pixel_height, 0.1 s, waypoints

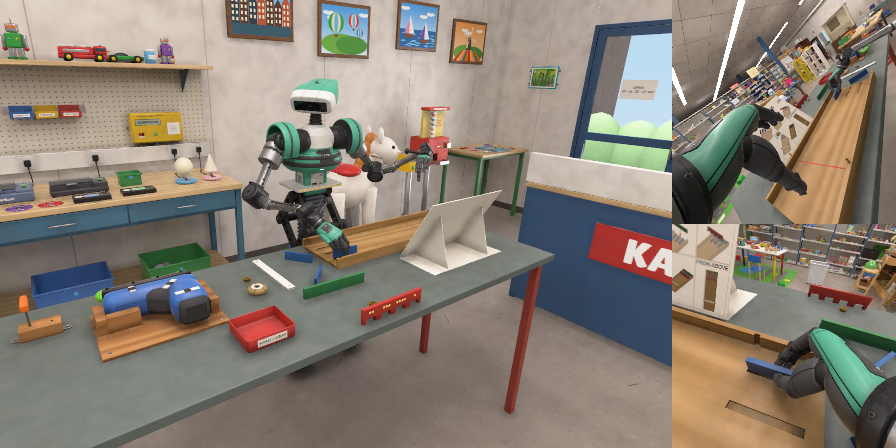R 46 649 1562, 46 86 22, 57 -10 -81, 5, tips 15 35 124, 23 55 125, 6 55 125, -10 43 56, -22 41 51. L 424 455 2080, -16 82 -55, 23 57 79, 96, tips 15 12 123, 21 -106 124, 4 -106 125, -13 -107 122, -28 -104 102. Base. Camera 697, 1 33 94, 100 -2 0

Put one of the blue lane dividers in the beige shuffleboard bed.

R344248044502500501495t500511496i499494498m500495497r500500500l500500500 L417174242500499500500t500500500 B500500500
